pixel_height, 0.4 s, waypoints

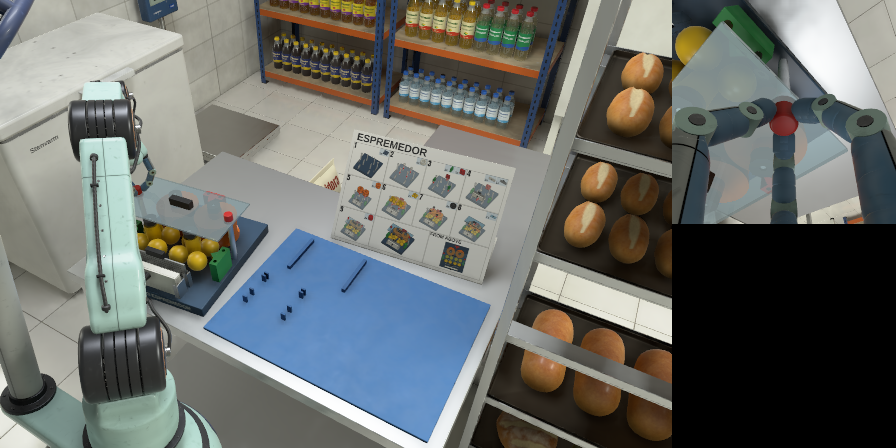R -502 845 1100, -1 100 0, 9 0 100, 15, tips 0 -15 145, 13 8 145, -14 8 145. Base. Camera 1022, 0 66 75, 100 -1 0

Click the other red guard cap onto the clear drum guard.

R135186180500500500486t500505497i492496496m508496496
